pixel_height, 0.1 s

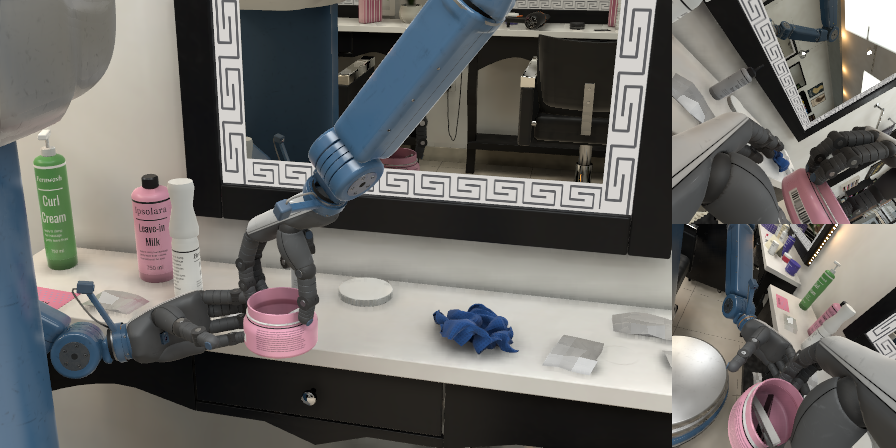R -92 588 1225, 0 100 0, -70 0 72, 93, tips 22 10 177, 34 123 178, 9 124 178, -15 61 79, -31 60 72. L -164 643 1268, 86 -14 -49, -49 0 -87, 136, tips 21 16 175, 30 -149 177, 6 -149 178, -18 -150 173, -40 -147 146. Camera 746, 0 35 94, 100 1 0

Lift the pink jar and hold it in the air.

R280299158500500500485t500517500i499491500m500492499r500501499l501499500 L249320107500500500500t500500500
